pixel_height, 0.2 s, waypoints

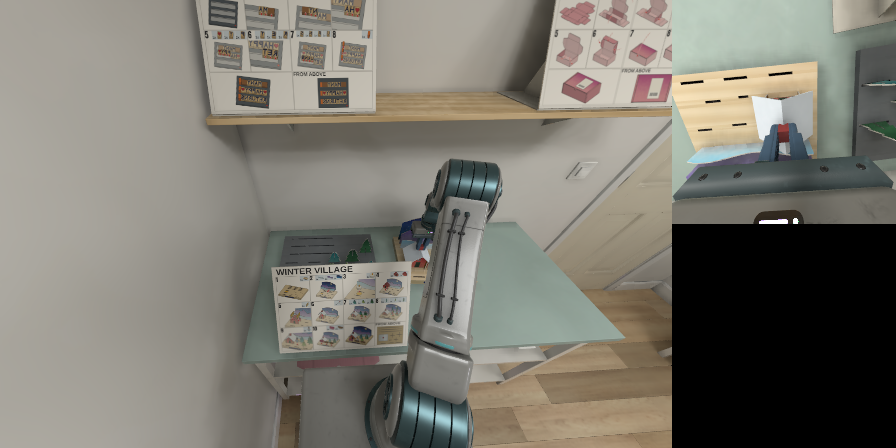R 343 683 598, 0 100 0, -100 0 4, 13. Base. Head -3 43. Camera 810, 0 68 73, 100 0 0

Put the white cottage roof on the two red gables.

R420246126500500500517 B500500500
